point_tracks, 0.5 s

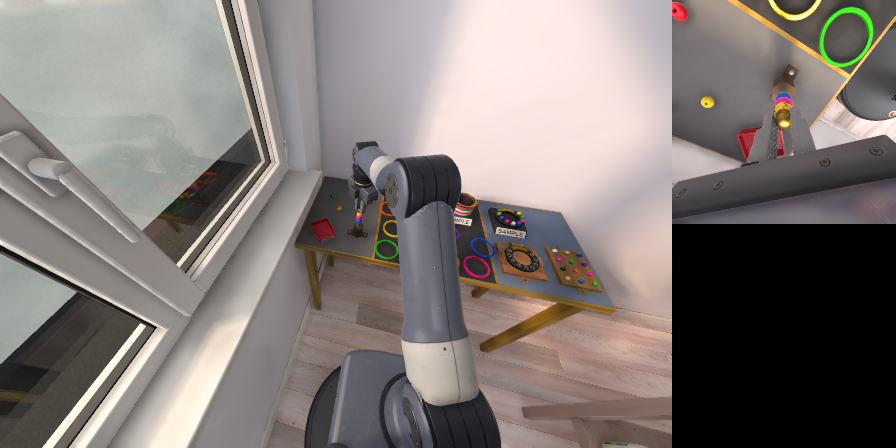R 90 -57 826, 1 67 75, 54 63 -56, 18. Camera 733, 0 -66 -75
0: (362.2, 181.4, 0.737)
1: (356.4, 204.6, 0.837)
2: (362.5, 210.6, 0.816)

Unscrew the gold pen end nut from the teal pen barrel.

0: (362.0, 181.7, 0.738)
1: (354.9, 207.5, 0.828)
2: (363.8, 208.0, 0.826)
